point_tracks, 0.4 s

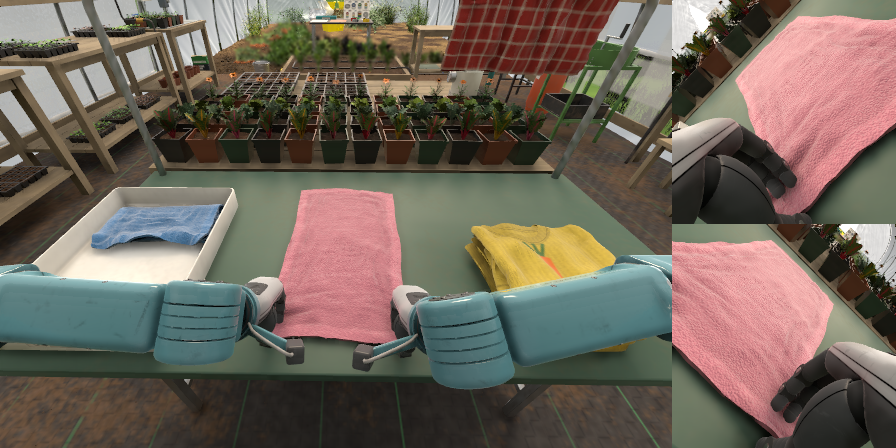R 104 181 457, 0 77 64, 7 -64 77, 26, tips 15 26 124, 21 67 125, 4 67 125. L -104 171 470, 0 77 64, -7 64 -77, 26, tips 15 -26 124, 21 -67 125, 4 -67 125. Base. Head 0 40. Camera 452, 0 -77 -64
0: (412.5, 289.7, 0.380)
1: (401.5, 350.4, 0.439)
2: (398.4, 323.3, 0.475)
3: (0.015, 0.026, 0.124)
4: (0.021, 0.067, 0.125)
5: (0.004, 0.067, 0.125)
10: (259.7, 280.6, 0.393)
11: (268.6, 340.5, 0.452)
12: (275.2, 314.7, 0.487)
13: (0.015, -0.026, 0.124)
14: (0.021, -0.067, 0.125)
15: (0.004, -0.067, 0.125)
base: (0.000, 0.000, 0.000)
head: (0.000, 0.699)

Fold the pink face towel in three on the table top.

0: (412.2, 290.6, 0.382)
1: (401.2, 351.1, 0.441)
2: (398.2, 323.9, 0.476)
5: (0.004, 0.068, 0.125)
10: (260.1, 281.8, 0.395)
11: (268.9, 341.4, 0.454)
12: (275.4, 315.7, 0.489)
